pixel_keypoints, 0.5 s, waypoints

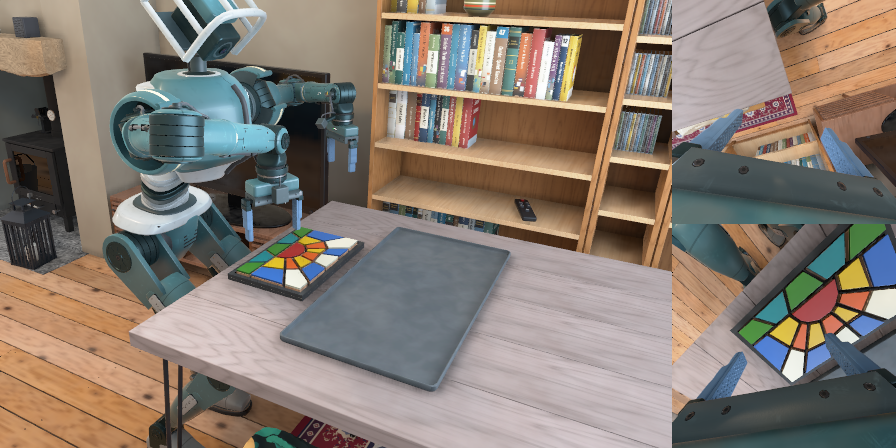R -141 12 1273, -2 92 39, 82 -21 53, 110. L 16 -187 1709, -2 92 39, -51 -35 79, 109. Base. Camera 621, 2 -92 -39

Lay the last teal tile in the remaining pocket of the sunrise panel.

R420451396391546395450523404 L505349500494399500515416500 B500500500
